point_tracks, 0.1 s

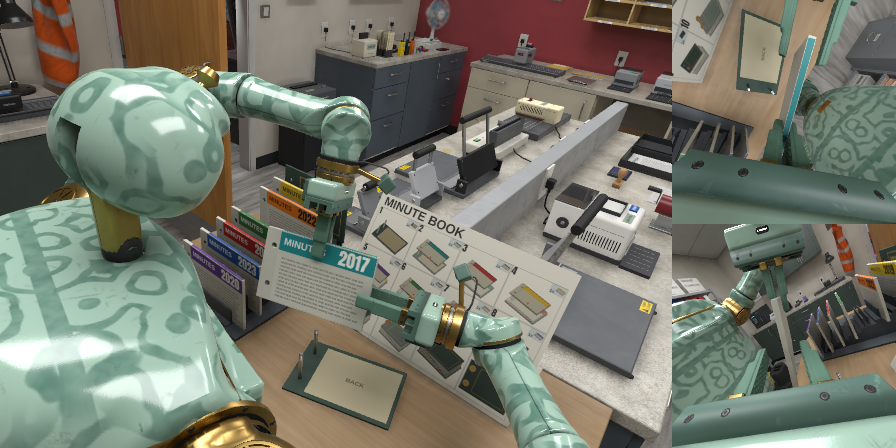R 52 120 758, -92 -28 27, 32 -14 94, 44. L -27 43 779, -21 96 20, -32 13 -94, 7. Base. Camera 715, 8 -86 -51
0: (438.6, 320.7, 0.725)
1: (361.4, 301.8, 0.728)
2: (371.4, 290.7, 0.788)
10: (333.6, 179.2, 0.754)
11: (316.1, 250.3, 0.767)
12: (321.7, 247.3, 0.791)
base: (0.000, 0.000, 0.000)

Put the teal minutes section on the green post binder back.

0: (435.3, 329.1, 0.729)
1: (359.6, 306.4, 0.731)
2: (370.0, 295.2, 0.792)
10: (333.7, 179.0, 0.754)
11: (316.9, 249.7, 0.769)
12: (321.1, 247.5, 0.788)
